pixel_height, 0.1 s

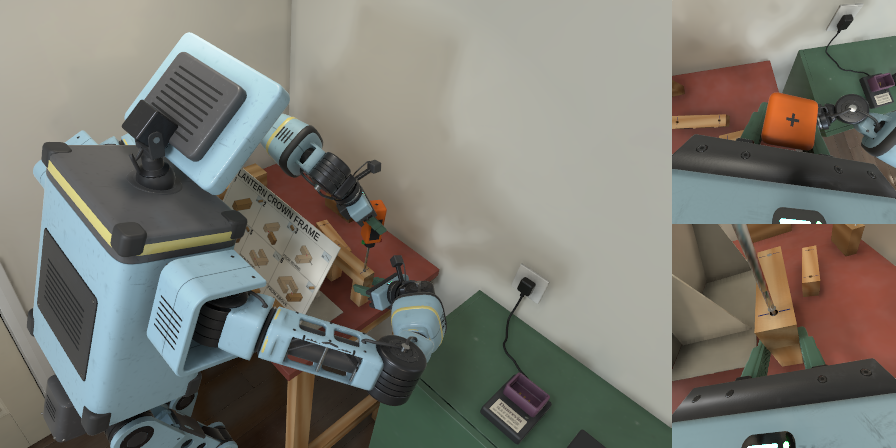R 158 1003 934, -57 50 65, 75 0 66, 37. L 165 791 945, 61 77 17, 28 -1 -96, 42. Base. Camera 1072, 5 65 76, 100 -8 0

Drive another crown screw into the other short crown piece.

R363284070500498500490 L377227265501502499490
